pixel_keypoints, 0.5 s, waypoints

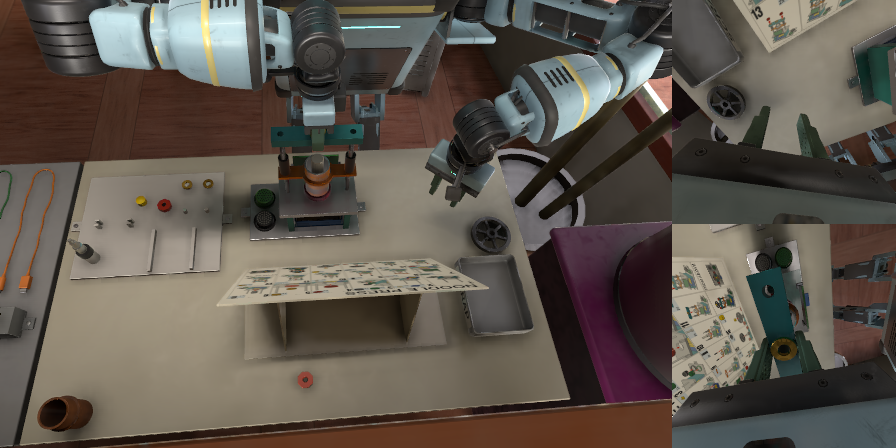R -34 -160 736, -4 43 90, -8 -90 43, 32. L 225 -61 846, -4 44 90, -81 -54 23, 39. Base. Camera 866, 4 -44 -90

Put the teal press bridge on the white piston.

R480297506480376515480363496 L625404500 B500500500
